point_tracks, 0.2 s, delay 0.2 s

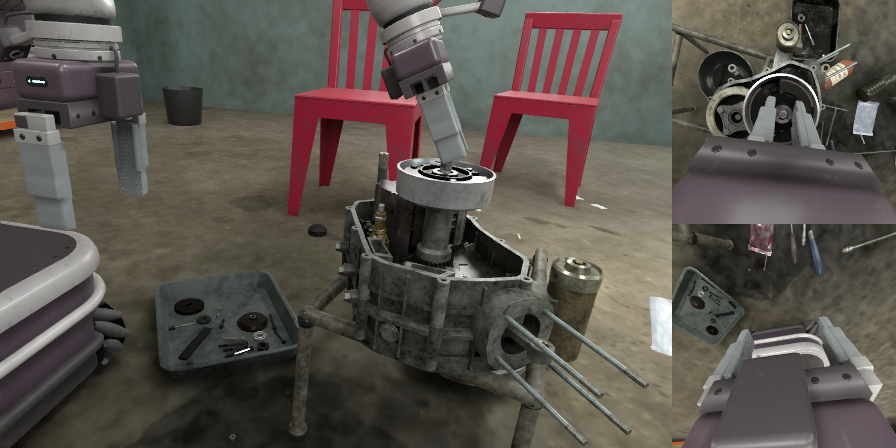R -225 -26 432, -6 93 36, -21 34 -92, 94. L 138 -90 538, 38 90 21, -31 33 -89, 26. Camera 559, 5 -93 -36
0: (79.2, 62.2, 0.388)
1: (134.6, 180.5, 0.484)
2: (50.7, 215.5, 0.379)
10: (416.6, 47.4, 0.513)
11: (449.9, 150.5, 0.517)
12: (452.9, 143.4, 0.558)

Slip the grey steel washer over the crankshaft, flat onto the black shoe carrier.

0: (79.4, 62.2, 0.388)
1: (134.8, 180.5, 0.484)
2: (51.0, 215.5, 0.380)
10: (416.2, 50.5, 0.514)
11: (449.0, 154.4, 0.513)
12: (452.8, 145.3, 0.564)
